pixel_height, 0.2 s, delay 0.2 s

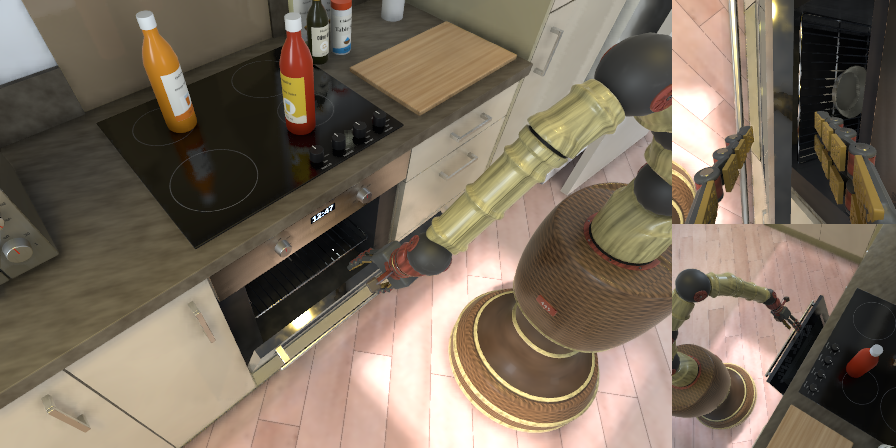R 78 893 547, -36 86 36, -60 -50 63, 66. Camera 1394, 0 78 62, 100 0 0

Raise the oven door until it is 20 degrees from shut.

R377275545500495499540
